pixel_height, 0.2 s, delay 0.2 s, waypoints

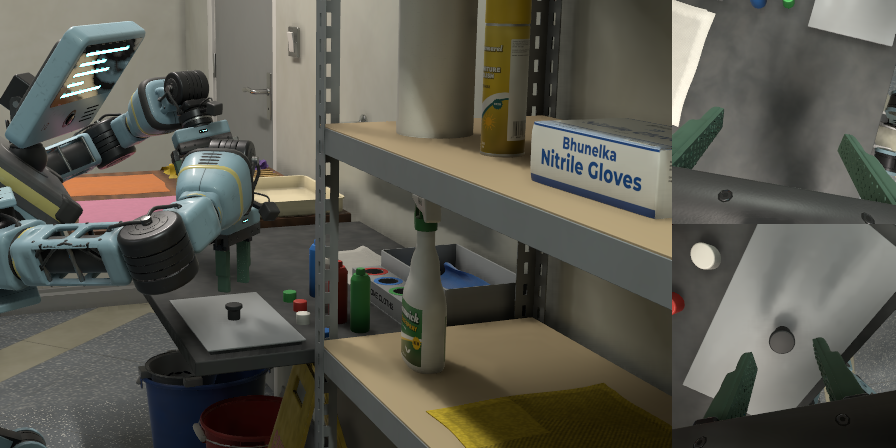R -171 495 1742, 1 100 0, -41 1 -91, 55. L -238 394 2094, 31 89 -32, -89 16 -42, 110. Base. Camera 576, 0 22 98, 100 -1 0

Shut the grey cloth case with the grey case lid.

R232293055500500499497 L215183181501499500500 B499500500
